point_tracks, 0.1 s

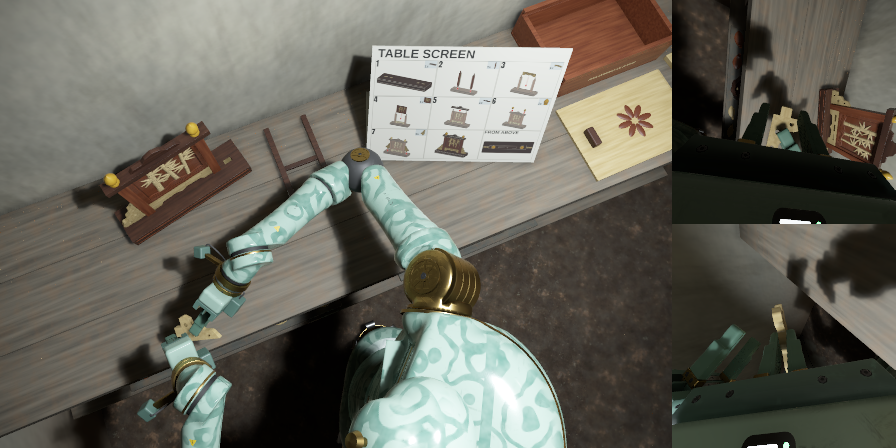R -276 207 1035, -56 74 38, 25 -28 93, 9. L -306 244 987, -47 -11 88, -27 -92 -27, 40. Base. Camera 1212, 0 -26 -96
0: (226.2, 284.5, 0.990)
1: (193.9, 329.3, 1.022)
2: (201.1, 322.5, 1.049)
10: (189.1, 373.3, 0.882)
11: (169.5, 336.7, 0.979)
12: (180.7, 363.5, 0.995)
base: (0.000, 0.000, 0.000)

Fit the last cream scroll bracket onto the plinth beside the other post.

0: (240.2, 267.5, 1.003)
1: (207.0, 308.3, 1.042)
2: (213.4, 305.6, 1.060)
10: (189.6, 372.9, 0.882)
11: (169.9, 336.4, 0.979)
12: (181.0, 363.2, 0.995)
base: (0.000, 0.000, 0.001)
